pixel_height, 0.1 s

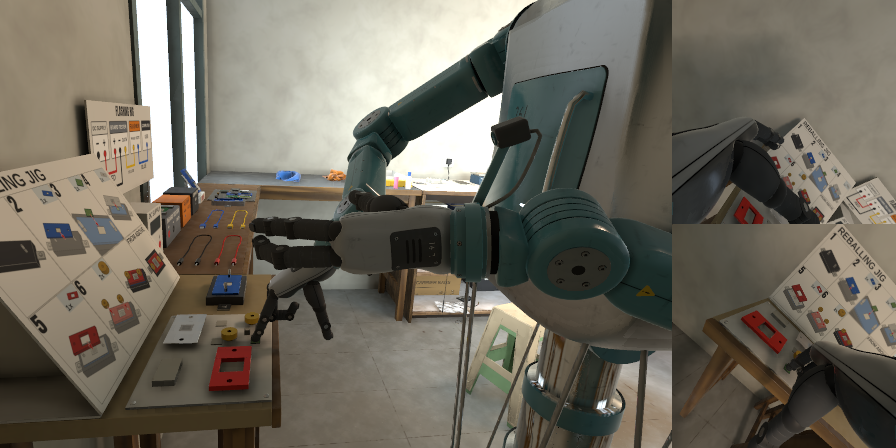R -53 335 581, 0 100 0, -99 0 -16, 71, tips 16 -12 123, 15 104 124, 6 44 74. L -17 90 388, -62 1 78, 77 -21 61, 96, tips 15 12 123, 21 -106 124, 4 -106 125. Camera 347, 1 25 97, 100 -6 0

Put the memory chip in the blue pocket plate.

R291335011500500500499t500500499i500502499m500500499 L313213257
